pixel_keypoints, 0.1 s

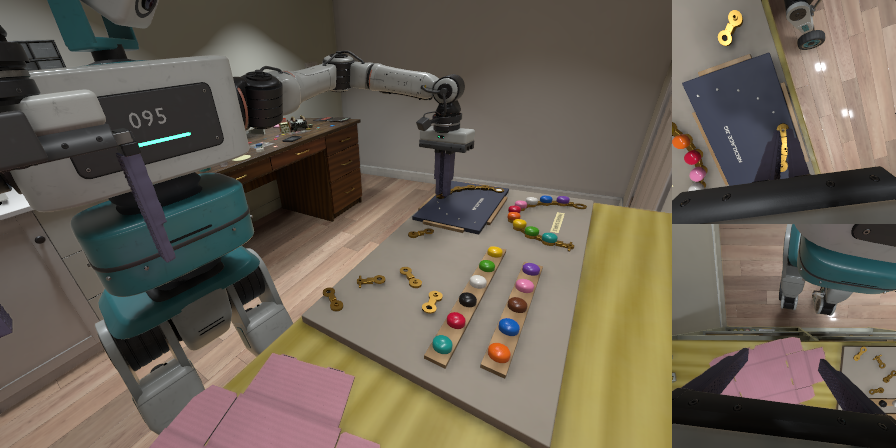R -241 55 312, 11 88 46, 72 -39 58, 128. L 295 -93 870, 10 88 46, -67 -28 69, 10. Base. Camera 1221, -10 -88 -47

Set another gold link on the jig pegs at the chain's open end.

R188405500 L608385501598447507613452495 B500500500
